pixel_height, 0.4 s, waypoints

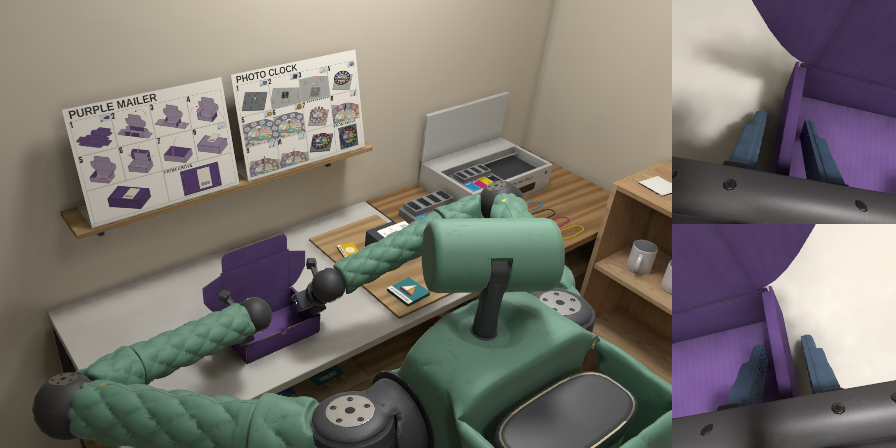R -48 1253 1479, -36 78 51, 82 1 57, 36. L -227 1253 1351, -36 78 51, 81 0 58, 36. Base. Camera 1285, 2 55 84, 100 -4 0

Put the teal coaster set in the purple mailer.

R325290106494499495516 L233321111508524501500 B500500500
